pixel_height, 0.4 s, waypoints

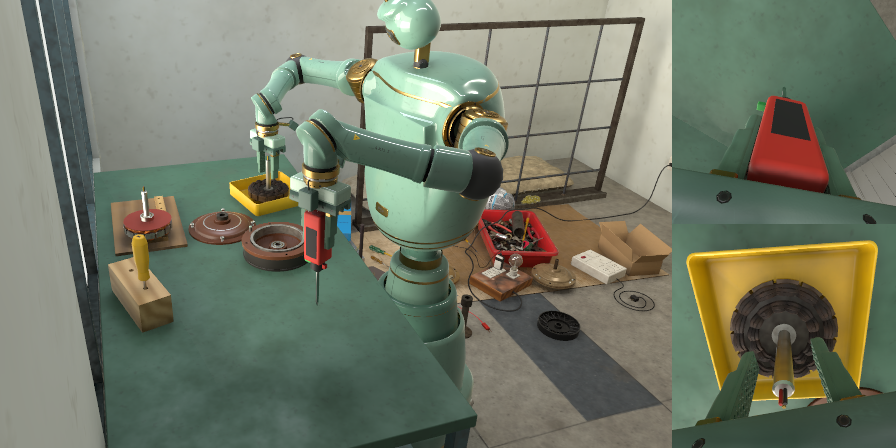R -175 752 1724, 0 100 1, 69 0 -72, 50. L -12 598 1060, 0 100 0, 80 0 -60, 42. Base. Camera 842, 2 47 88, 100 -4 0

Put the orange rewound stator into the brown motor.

R265158133499500500500 L318236245500500500490 B500500500
